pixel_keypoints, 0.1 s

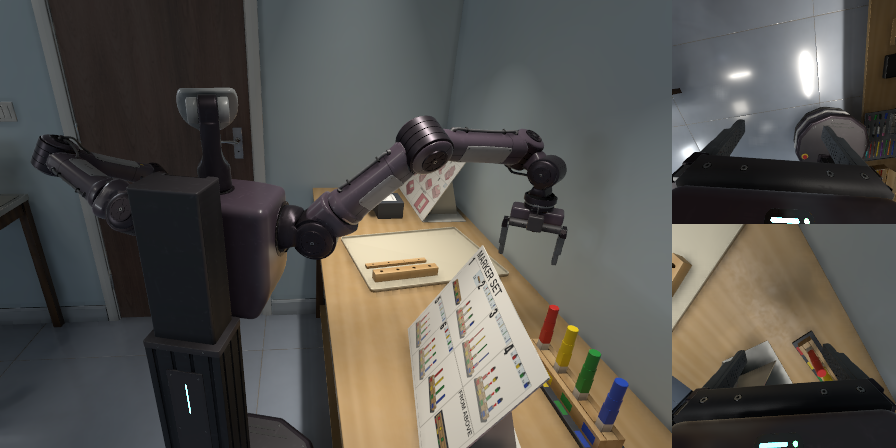R 470 73 1018, -2 91 41, 90 20 -40, 109. L -591 101 1446, -3 91 41, 99 9 -14, 110. Base. Camera 706, 2 -91 -41

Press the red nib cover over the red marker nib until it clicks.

R698472505659530507718549504 L326495500
